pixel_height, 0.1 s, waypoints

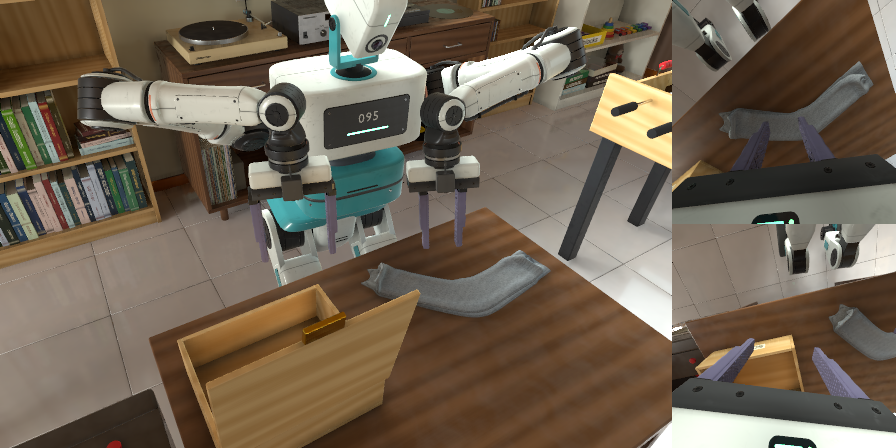R -64 565 649, 5 99 -11, 99 -4 15, 108. L 215 621 744, 10 98 -19, 99 -10 -1, 53. Base. Camera 718, 0 62 79, 100 0 0

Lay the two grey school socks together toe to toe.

R284252152498494501499 L430240094505508500500 B499500500
